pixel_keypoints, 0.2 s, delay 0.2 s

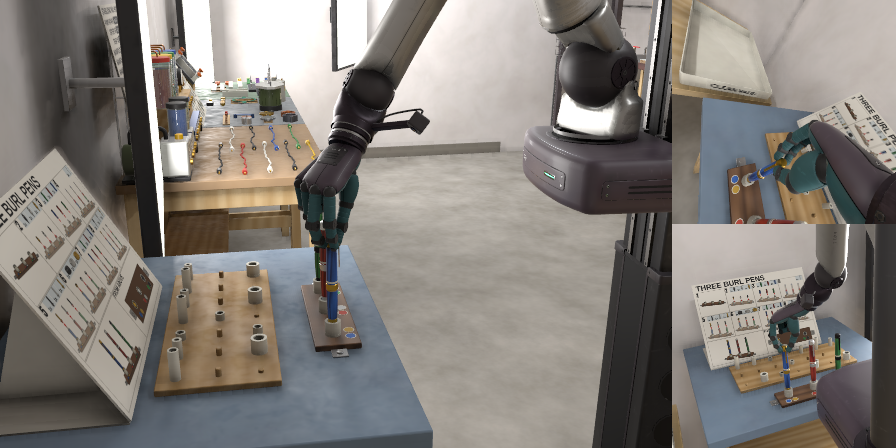R -5 22 1027, -3 96 27, -54 22 -81, 6, tips 16 37 124, 24 57 125, 6 59 125, -11 42 57, -22 41 52. Base. Camera 514, -1 -95 -32

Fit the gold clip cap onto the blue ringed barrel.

R499410503501528501493533505t502522491i497489496m499490495r500500500l500500499 B500500500
